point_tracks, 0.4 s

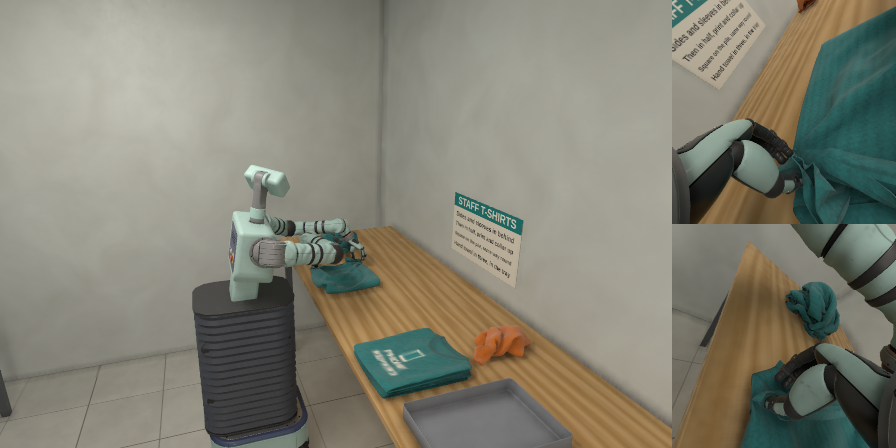R -110 213 2329, 2 95 31, 30 -30 91, 21, tips 13 23 105, 18 56 106, 4 56 105. L 115 189 2395, 1 95 31, -95 -8 29, 23, tips 13 -22 104, 18 -57 105, 3 -57 105. Base. Camera 960, -1 -95 -31
0: (312.9, 242.5, 2.292)
1: (312.3, 265.8, 2.310)
2: (315.0, 262.8, 2.347)
3: (0.013, 0.023, 0.105)
4: (0.018, 0.056, 0.106)
5: (0.004, 0.056, 0.105)
10: (356.8, 237.3, 2.357)
11: (352.8, 258.1, 2.401)
12: (360.7, 259.0, 2.388)
13: (0.013, -0.022, 0.104)
14: (0.018, -0.057, 0.105)
15: (0.003, -0.057, 0.105)
base: (0.000, 0.000, 0.000)

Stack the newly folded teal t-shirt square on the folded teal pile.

0: (312.1, 240.5, 2.304)
1: (310.9, 264.4, 2.314)
2: (314.8, 260.1, 2.368)
3: (0.013, 0.013, 0.105)
4: (0.018, 0.065, 0.106)
5: (0.004, 0.065, 0.105)
10: (355.7, 235.3, 2.369)
11: (350.4, 255.9, 2.415)
12: (361.1, 257.1, 2.398)
13: (0.013, -0.014, 0.104)
14: (0.018, -0.065, 0.105)
15: (0.003, -0.065, 0.105)
